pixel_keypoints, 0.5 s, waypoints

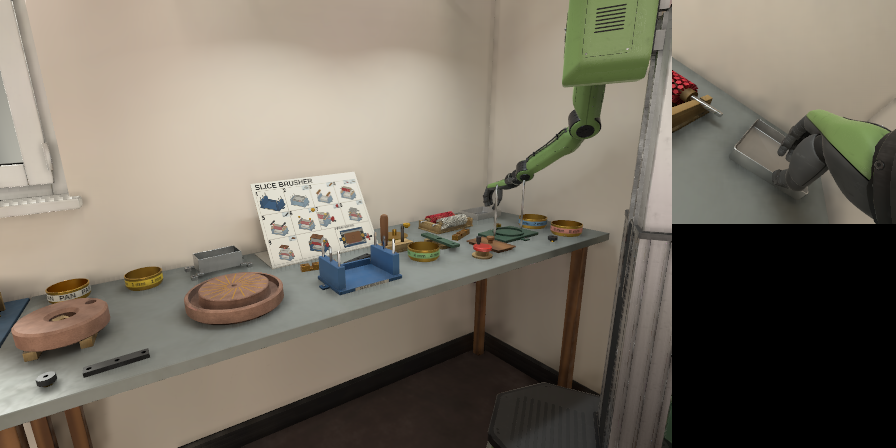R 697 -85 1712, -7 89 44, -45 -42 78, 22, tips 15 28 125, 21 65 125, 4 65 126, -12 66 122. Base. Camera 438, -5 -97 -25

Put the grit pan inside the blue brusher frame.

R658444505655484505648479505t500500500i500500500m500499500r500500500 B500500500
